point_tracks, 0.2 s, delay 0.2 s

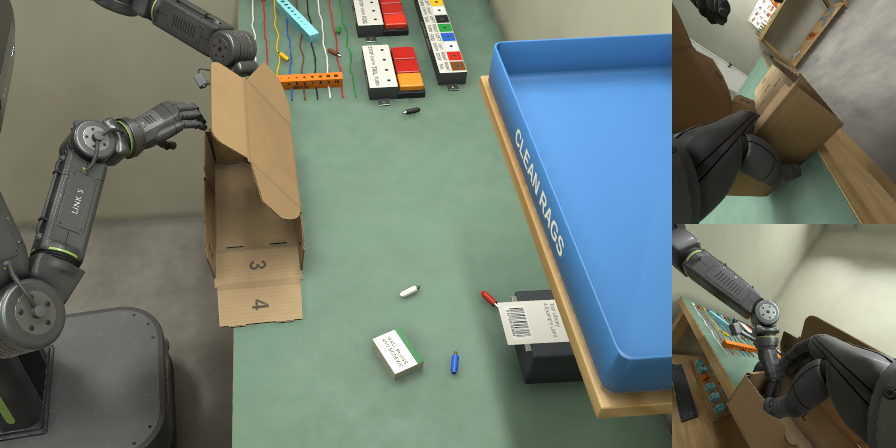R -269 -161 1314, 33 21 92, 64 -77 -5, 45, tips 13 11 104, 18 68 105, 4 68 105, -10 69 102, -24 71 92. L -161 -134 1452, 18 71 68, -12 -67 74, 20, tips 13 -22 105, 18 -54 105, 3 -54 105, -11 -54 102, -23 -53 92. Base. Camera 1835, 0 -69 -72
0: (142.0, 106.3, 1.204)
1: (169.4, 145.1, 1.316)
2: (192.7, 116.4, 1.312)
3: (0.013, 0.011, 0.104)
4: (0.018, 0.068, 0.105)
5: (0.004, 0.068, 0.105)
6: (-0.010, 0.069, 0.102)
7: (-0.024, 0.071, 0.092)
10: (234.6, 102.2, 1.371)
11: (251.1, 147.3, 1.467)
12: (251.9, 159.6, 1.438)
13: (0.013, -0.022, 0.105)
14: (0.018, -0.054, 0.105)
15: (0.003, -0.054, 0.105)
16: (-0.011, -0.054, 0.102)
17: (-0.023, -0.053, 0.092)
base: (0.000, 0.000, 0.000)

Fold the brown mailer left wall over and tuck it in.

0: (174.6, 130.9, 1.202)
1: (180.7, 173.4, 1.310)
2: (214.7, 157.5, 1.313)
5: (0.004, 0.069, 0.105)
6: (-0.011, 0.069, 0.102)
10: (234.0, 104.3, 1.364)
11: (250.3, 144.1, 1.468)
12: (251.7, 158.9, 1.440)
13: (0.013, -0.021, 0.104)
14: (0.018, -0.056, 0.105)
15: (0.003, -0.056, 0.105)
16: (-0.011, -0.055, 0.102)
17: (-0.023, -0.054, 0.092)
